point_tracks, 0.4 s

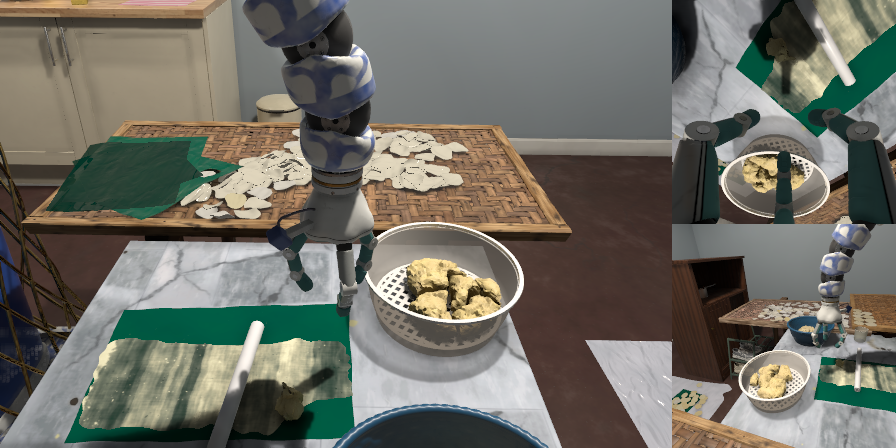R 0 83 715, -1 86 52, -24 -50 83, 63, tips 0 -39 147, 34 20 147, -34 20 147. Camera 1308, 1 -86 -51
0: (335.7, 206.3, 0.653)
1: (342.5, 305.6, 0.681)
2: (327.6, 267.8, 0.750)
3: (0.000, -0.039, 0.147)
4: (0.034, 0.020, 0.147)
5: (-0.034, 0.020, 0.147)

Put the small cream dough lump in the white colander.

0: (296.8, 280.1, 0.641)
1: (308.5, 378.1, 0.668)
2: (291.7, 334.2, 0.736)
3: (0.000, -0.040, 0.147)
4: (0.035, 0.020, 0.147)
5: (-0.035, 0.020, 0.147)
